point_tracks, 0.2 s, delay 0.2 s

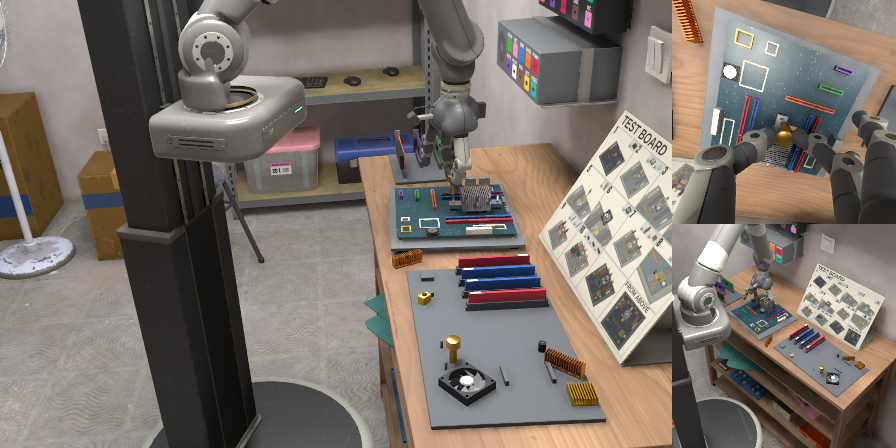R 251 -109 1506, 5 88 48, -20 -46 86, 17, tips 0 -21 175, 30 94 176, 0 19 178, -30 96 176. Base. Camera 717, -7 -89 -46
0: (453.7, 119.5, 1.448)
1: (454.9, 175.9, 1.490)
2: (449.0, 169.0, 1.522)
3: (0.000, -0.021, 0.175)
4: (0.030, 0.094, 0.176)
5: (0.000, 0.019, 0.178)
6: (-0.030, 0.096, 0.176)
base: (0.000, 0.000, 0.000)

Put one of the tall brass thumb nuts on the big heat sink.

0: (453.7, 121.6, 1.450)
1: (454.1, 176.5, 1.498)
2: (450.6, 172.5, 1.517)
3: (0.000, -0.007, 0.170)
5: (0.000, -0.004, 0.168)
